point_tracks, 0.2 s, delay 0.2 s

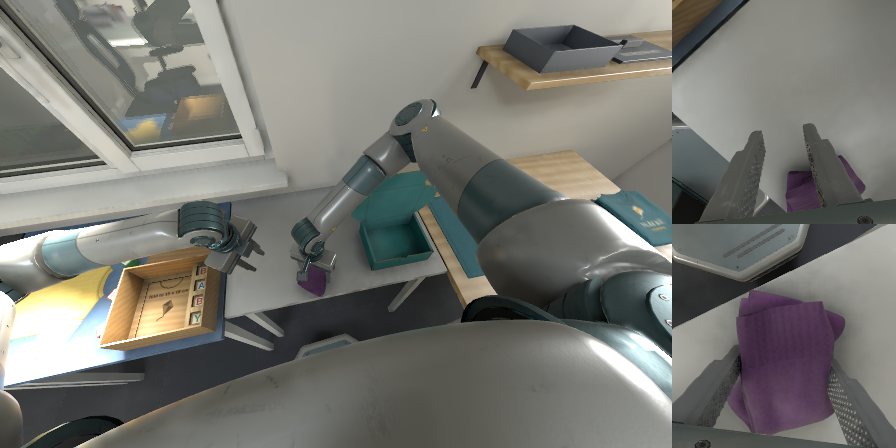R -66 172 768, 0 56 83, -93 -31 20, 80. L -237 106 658, 6 41 91, 36 -86 37, 40. Base. Head -15 56. Camera 746, 0 -56 -83
0: (312.9, 258.2, 0.669)
1: (329.1, 278.2, 0.758)
2: (302.6, 268.0, 0.779)
10: (235.5, 245.9, 0.549)
11: (259.3, 249.7, 0.669)
12: (249.3, 268.4, 0.647)
base: (0.000, 0.000, 0.000)
head: (-0.264, 0.978)

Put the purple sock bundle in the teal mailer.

0: (312.9, 258.1, 0.669)
1: (326.5, 277.1, 0.760)
2: (305.3, 268.9, 0.776)
10: (235.5, 245.8, 0.549)
11: (259.3, 249.7, 0.669)
12: (249.3, 268.4, 0.647)
